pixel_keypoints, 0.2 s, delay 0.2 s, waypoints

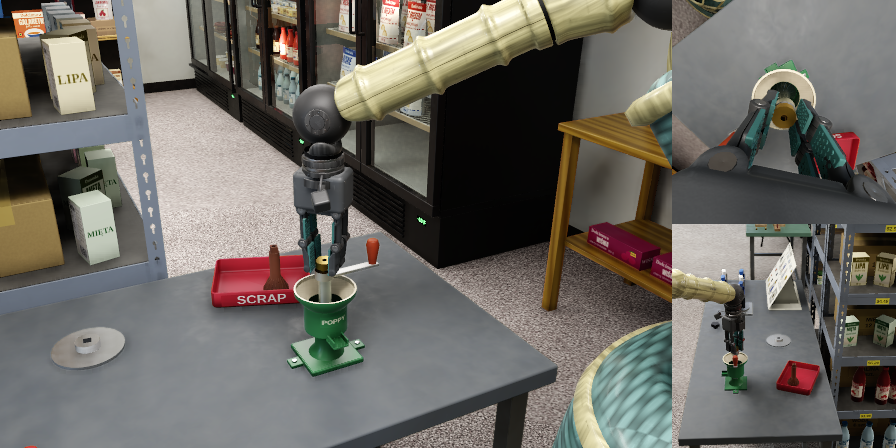R -18 53 1057, 1 91 41, -95 -13 30, 27. Camera 664, -1 -91 -41

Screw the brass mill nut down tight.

R487444499491552499483545499
